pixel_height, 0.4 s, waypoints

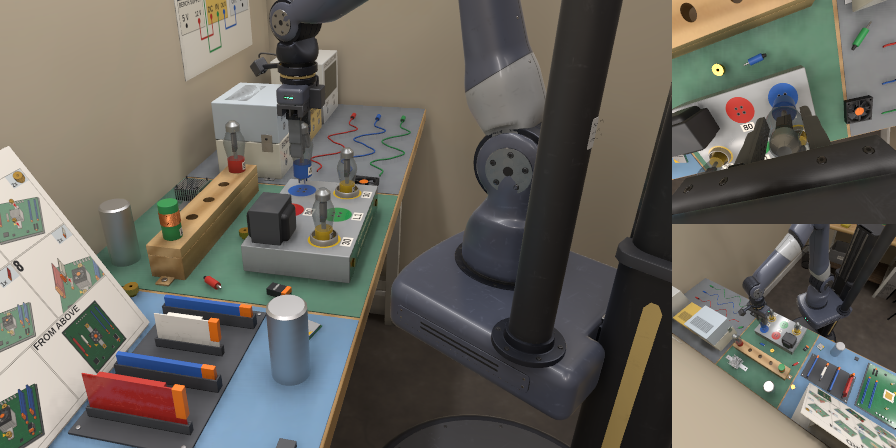R -71 372 992, -1 100 1, 23 0 97, 42. Base. Camera 517, -1 48 88, 100 2 0

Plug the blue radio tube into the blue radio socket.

R299152130500500500490 B500500500
